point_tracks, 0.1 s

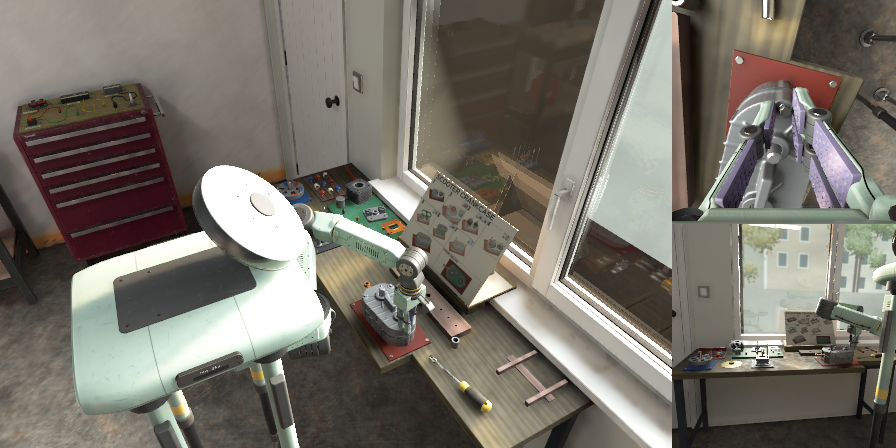R 219 303 1429, 4 80 60, -77 41 -49, 16. Base. Camera 1209, -4 -80 -60
0: (408.5, 294.3, 1.357)
1: (410.6, 319.0, 1.438)
2: (402.4, 325.1, 1.420)
base: (0.000, 0.000, 0.000)

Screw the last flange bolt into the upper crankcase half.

0: (408.3, 293.8, 1.358)
1: (407.7, 317.3, 1.443)
2: (404.8, 325.9, 1.416)
